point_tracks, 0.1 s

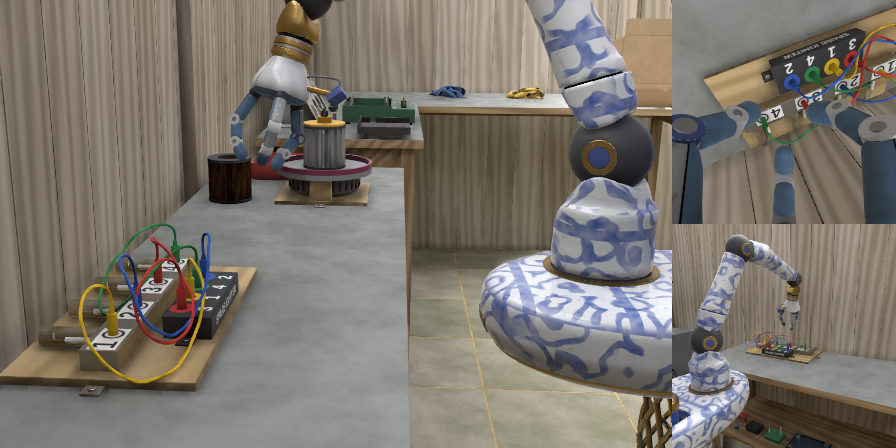R -113 -103 1240, -28 96 2, -71 -20 -68, 44, tips 0 -30 147, 26 15 147, -26 15 147. Base. Camera 441, 0 -97 -26
0: (282.6, 78.1, 1.238)
1: (276.1, 160.1, 1.261)
2: (243.5, 149.3, 1.218)
3: (0.000, -0.030, 0.147)
4: (0.026, 0.015, 0.147)
5: (-0.026, 0.015, 0.147)
base: (0.000, 0.000, 0.000)

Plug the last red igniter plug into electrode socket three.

0: (289.1, 71.5, 1.238)
1: (288.9, 155.9, 1.270)
2: (243.3, 140.1, 1.208)
3: (0.000, -0.045, 0.147)
4: (0.039, 0.023, 0.147)
5: (-0.040, 0.023, 0.147)
